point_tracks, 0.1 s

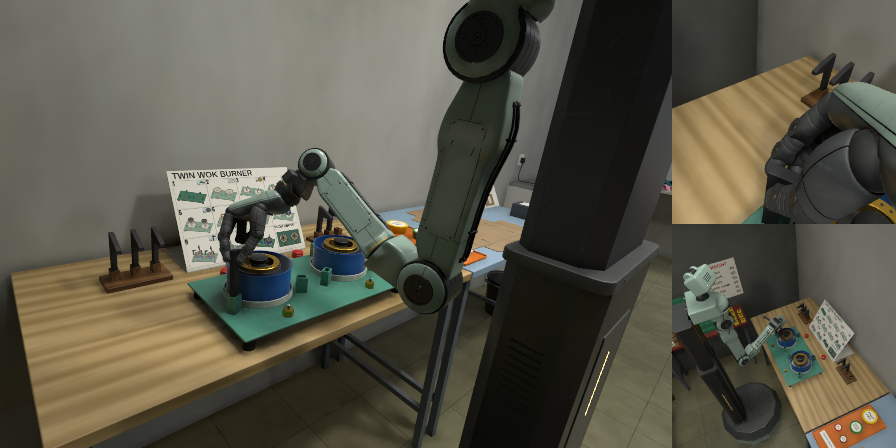R -216 69 820, -24 96 -16, -94 -18 29, 6, tips 19 43 149, 31 68 150, 8 69 150, -13 52 67. Base. Camera 503, 10 -95 -30
0: (249.7, 202.0, 0.839)
1: (239.9, 256.2, 0.816)
2: (229.3, 253.7, 0.824)
3: (0.019, 0.043, 0.149)
4: (0.031, 0.068, 0.150)
5: (0.008, 0.069, 0.150)
6: (-0.013, 0.052, 0.067)
base: (0.000, 0.000, 0.000)

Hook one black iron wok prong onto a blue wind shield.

0: (250.1, 207.4, 0.842)
1: (239.0, 261.2, 0.821)
2: (231.0, 259.2, 0.827)
3: (0.021, 0.063, 0.142)
4: (0.029, 0.058, 0.146)
5: (0.007, 0.060, 0.145)
